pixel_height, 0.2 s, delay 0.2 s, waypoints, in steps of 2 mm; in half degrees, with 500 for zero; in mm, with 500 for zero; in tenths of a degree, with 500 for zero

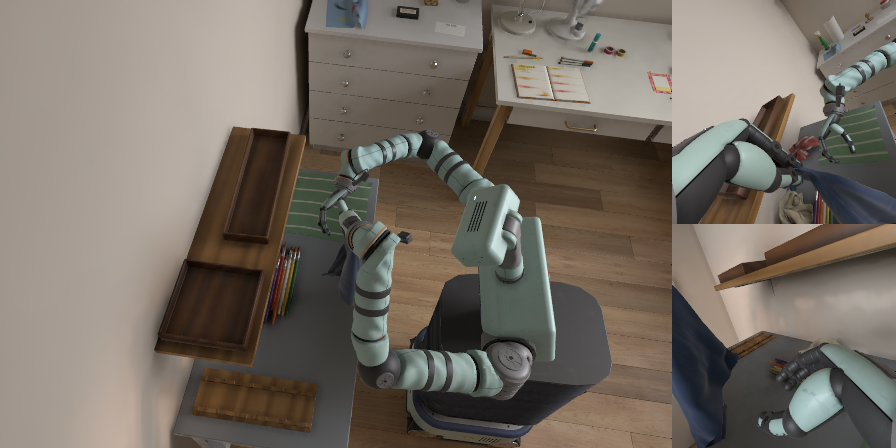R 48 1165 757, 25 54 -80, -96 1 -29, 37, tips 13 14 104, 18 64 105, 3 64 105. L 66 950 606, -2 98 19, 49 18 -85, 0, tips 14 -33 106, 21 -41 105, 6 -37 105. Base. Camera 2111, 3 83 55, 100 -4 0

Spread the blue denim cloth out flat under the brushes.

R335232475495494498501t500499500i500500500m500500500 L351236580498532510500t501479491i495510495m498505497 B500500500
